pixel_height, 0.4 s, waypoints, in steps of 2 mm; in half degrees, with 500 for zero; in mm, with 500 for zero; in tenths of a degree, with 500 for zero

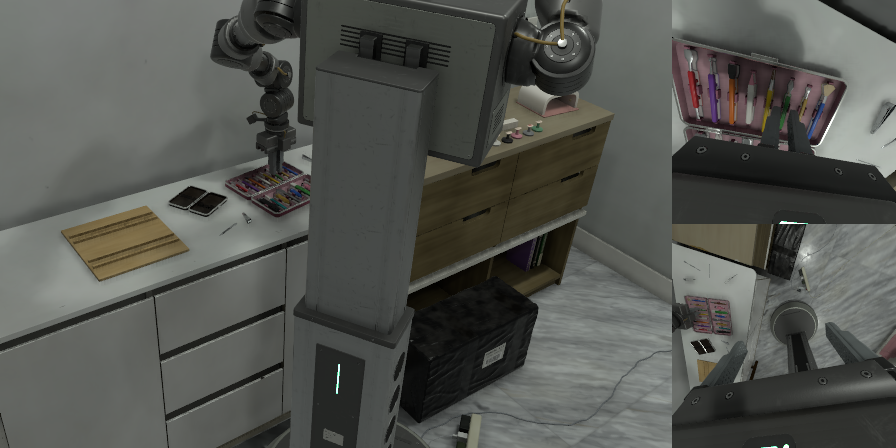R 312 556 1661, 0 100 0, 91 0 -41, 110. L -113 1027 1872, 0 100 0, 71 0 71, 12. Base. Camera 1828, 3 54 84, 100 -6 0

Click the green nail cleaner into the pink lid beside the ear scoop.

R456042636 L275168400500500500488 B500500500
